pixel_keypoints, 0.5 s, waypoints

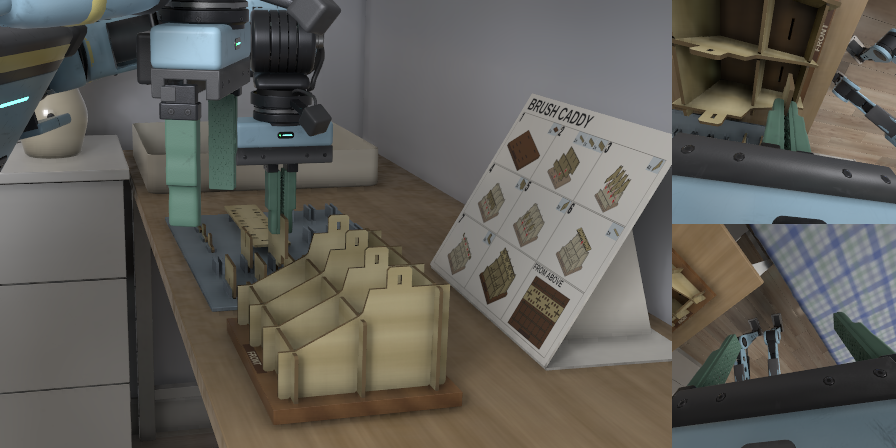R -96 -25 749, -2 97 25, -10 24 -96, 110. L -65 -2 1190, -2 97 25, -96 5 -27, 3. Base. Camera 1200, 2 -97 -24

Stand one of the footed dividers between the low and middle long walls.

R368200500388422500348479500 L488385378477556382494554382 B500500500
